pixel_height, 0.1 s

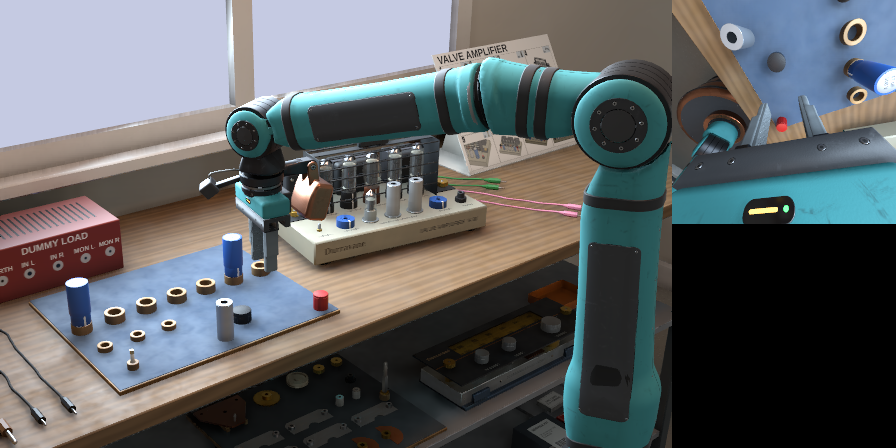R -112 649 1361, 1 100 1, -48 0 88, 40. Camera 762, 0 40 92, 100 -1 0

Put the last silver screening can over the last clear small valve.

R237277102499500501500
